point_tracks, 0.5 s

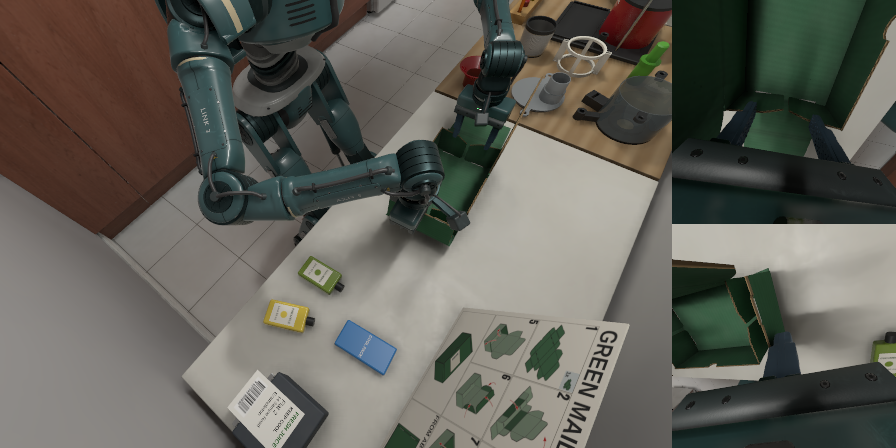R 159 -11 666, 19 34 92, -52 83 -20, 0. L 336 -213 806, 9 49 87, -81 -47 35, 70. Base. Camera 710, -8 -49 -87
0: (415.7, 192.1, 0.556)
1: (415.7, 213.5, 0.668)
2: (411.0, 221.6, 0.664)
10: (486.4, 96.5, 0.702)
11: (454.2, 129.9, 0.822)
12: (489.2, 143.7, 0.790)
base: (0.000, 0.000, 0.000)

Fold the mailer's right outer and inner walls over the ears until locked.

0: (436.5, 156.8, 0.565)
1: (428.4, 192.2, 0.673)
2: (424.0, 199.3, 0.666)
10: (484.9, 101.0, 0.712)
11: (452.4, 132.8, 0.832)
12: (487.1, 147.3, 0.801)
